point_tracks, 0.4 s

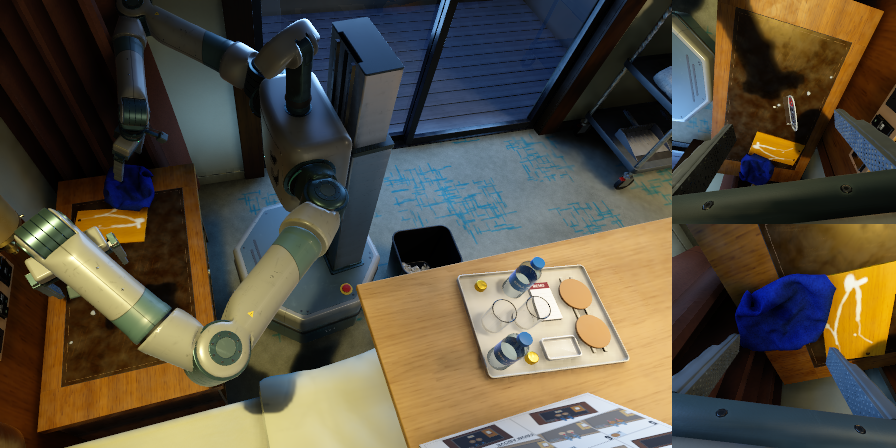R -666 -195 1393, -44 43 79, -23 80 -56, 112. L -529 110 940, -23 36 90, -78 49 -39, 128. Base. Camera 1769, 9 -55 -83
0: (129.8, 140.7, 1.298)
1: (137.3, 147.8, 1.430)
2: (116.8, 177.6, 1.356)
10: (73.1, 258.3, 0.831)
11: (55.0, 292.9, 0.910)
12: (123.6, 256.2, 0.969)
base: (0.000, 0.000, 0.000)

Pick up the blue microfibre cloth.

0: (130.3, 145.0, 1.332)
1: (138.3, 150.4, 1.465)
2: (115.4, 178.8, 1.392)
10: (70.7, 261.5, 0.829)
11: (51.8, 294.2, 0.909)
12: (122.2, 260.1, 0.966)
